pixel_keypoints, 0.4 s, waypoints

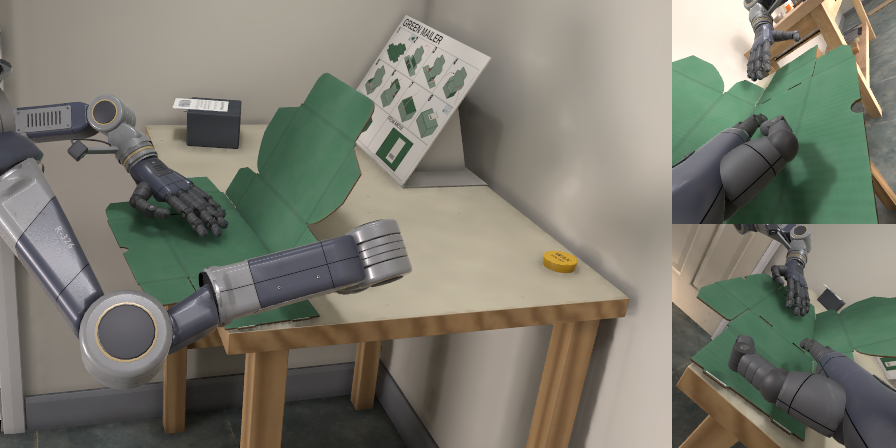R -54 130 1174, -20 79 58, -42 -61 68, 72, tips 93 61 73, 26 143 97, 4 153 102, -18 145 97, -40 123 85. L -279 27 1416, 11 96 24, -79 -6 60, 49, tips 46 -84 63, 26 -143 97, 5 -153 102, -18 -147 95, -40 -122 85. Base. Camera 1389, 9 -91 -40

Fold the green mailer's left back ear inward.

R443507569441631567419573562t500500500i500500500r500500500l500500500 L311385538312484536336487539t500500500i500501500m500500500r500499499l500500500 B500500500
